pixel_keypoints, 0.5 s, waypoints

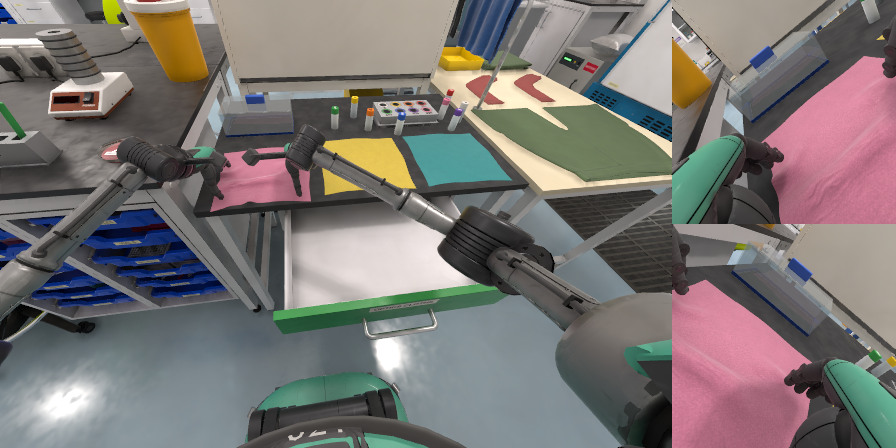R -113 -134 623, -10 47 88, -24 -87 44, 96, tips 14 -11 122, 21 106 124, 4 106 125, -13 107 121, -28 103 103. L -306 -116 601, 1 44 90, 5 90 -44, 91, tips 18 0 124, 21 -105 124, 4 -107 125, -12 -106 122, -28 -104 102. Base. Head -8 42. Camera 1250, 2 -62 -78

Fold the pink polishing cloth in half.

R456379501462455500456407501t501495499i500500501m500500500r500500500l500501499 L359392491380469488387415496t499508499i500500500m500500500r500500500l500500500 B500500500
